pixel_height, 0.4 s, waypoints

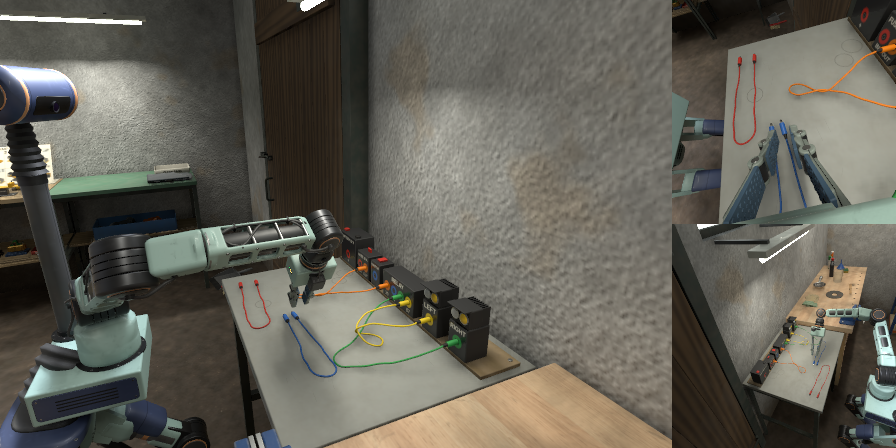R -103 484 910, -25 81 54, 90 -1 43, 22. Base. Camera 559, -1 30 95, 100 3 0

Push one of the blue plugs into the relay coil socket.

R297308033500493501501 B500500500
